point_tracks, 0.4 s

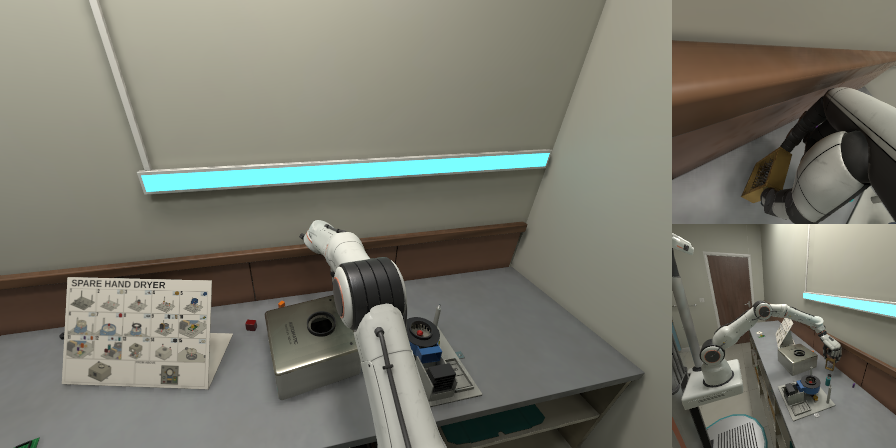R 40 218 1051, 0 89 46, 74 -31 60, 34, tips 21 28 176, 21 104 178, 9 61 97, -14 57 86, -29 57 78. Base. Camera 776, 0 -88 -47
0: (346.0, 254.2, 0.996)
1: (340.4, 284.0, 1.035)
2: (350.6, 277.8, 1.067)
3: (0.021, 0.028, 0.176)
4: (0.021, 0.104, 0.178)
5: (0.009, 0.061, 0.097)
6: (-0.014, 0.057, 0.086)
7: (-0.029, 0.057, 0.078)
base: (0.000, 0.000, 0.000)

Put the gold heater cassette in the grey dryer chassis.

0: (345.9, 251.6, 0.991)
1: (341.8, 280.8, 1.035)
2: (349.1, 276.4, 1.058)
3: (0.024, 0.066, 0.166)
4: (0.026, 0.068, 0.168)
5: (0.009, 0.061, 0.091)
6: (-0.015, 0.059, 0.081)
7: (-0.030, 0.058, 0.074)
